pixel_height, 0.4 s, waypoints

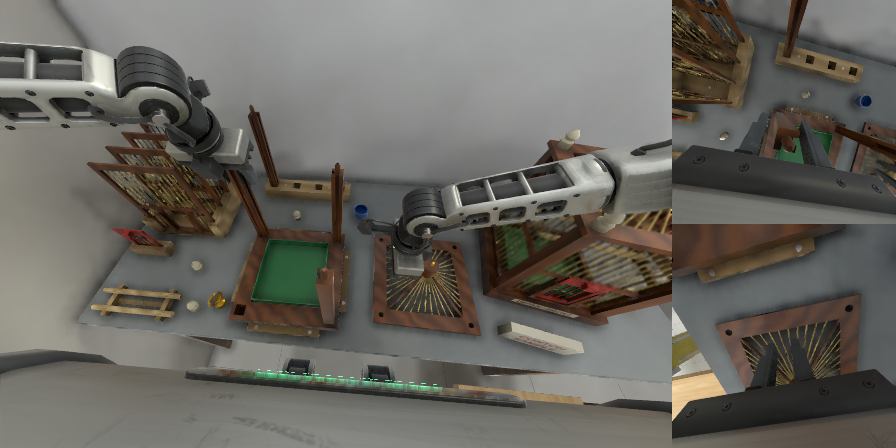R 136 483 214, 0 100 0, 9 0 100, 20. L -195 314 337, 3 94 34, 100 0 -8, 43. Base. Head 4 55. Camera 549, 0 82 58, 100 0 0

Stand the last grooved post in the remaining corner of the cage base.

L223155297500493500500 B500500500
